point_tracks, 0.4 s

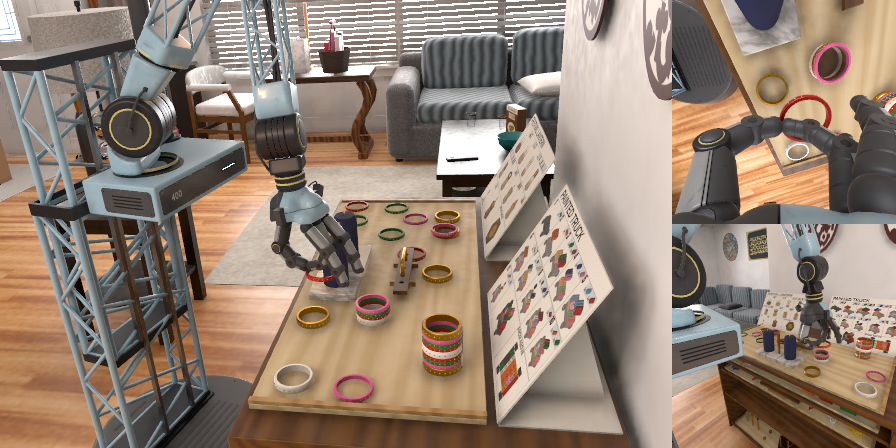R -53 90 1258, 18 93 33, 85 2 -53, 0, tips 0 -14 158, 30 95 176, 0 6 161, -30 95 176. Base. Camera 723, -7 -91 -40
0: (296.9, 212.6, 1.219)
1: (304.8, 267.0, 1.264)
2: (312.9, 267.6, 1.253)
3: (0.000, -0.014, 0.158)
4: (0.030, 0.095, 0.176)
5: (0.000, 0.006, 0.161)
6: (-0.030, 0.095, 0.176)
base: (0.000, 0.000, 0.000)

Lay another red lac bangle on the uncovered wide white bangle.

0: (283.8, 252.5, 1.151)
1: (292.7, 308.5, 1.196)
2: (301.8, 309.0, 1.187)
3: (0.000, -0.001, 0.150)
5: (0.000, -0.012, 0.149)
